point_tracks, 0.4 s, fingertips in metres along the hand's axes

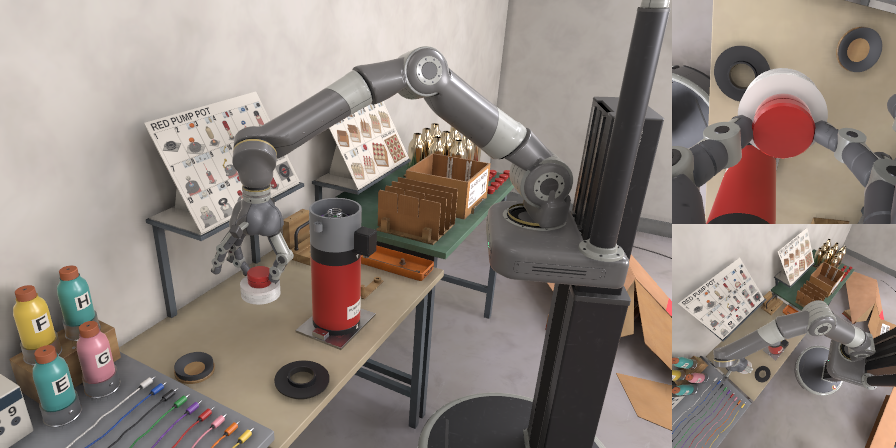R -173 103 1250, -3 90 43, -91 -20 35, 49, tips 0 -38 176, 30 96 176, 0 35 178, -30 95 176. Base. Camera 930, -1 -91 -42
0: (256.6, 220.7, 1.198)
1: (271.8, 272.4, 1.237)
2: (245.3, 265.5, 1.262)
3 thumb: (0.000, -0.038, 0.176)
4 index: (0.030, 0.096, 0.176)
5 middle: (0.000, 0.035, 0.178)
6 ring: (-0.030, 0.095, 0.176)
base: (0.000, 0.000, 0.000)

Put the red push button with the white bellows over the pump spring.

0: (276.3, 179.8, 1.218)
1: (288.2, 231.2, 1.260)
2: (267.5, 226.6, 1.279)
3 thumb: (0.000, -0.023, 0.173)
4 index: (0.030, 0.095, 0.176)
5 middle: (0.000, 0.011, 0.172)
6 ring: (-0.030, 0.094, 0.176)
